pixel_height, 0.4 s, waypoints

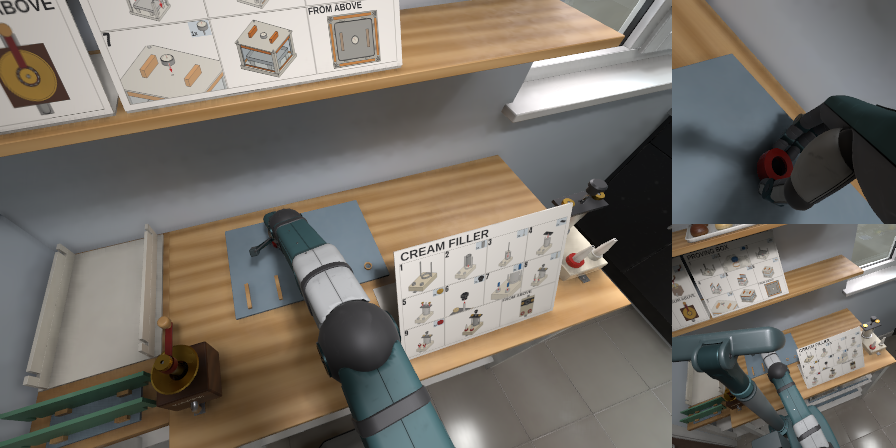R -168 761 489, 0 100 0, -42 0 91, 32, tips 15 23 124, 22 70 125, 4 71 125. Base. Head 72 54. Camera 787, 0 81 58, 100 0 0

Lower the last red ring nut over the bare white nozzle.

R277238032500500500485t502513497i499491498m500497499 B500500500 E499500
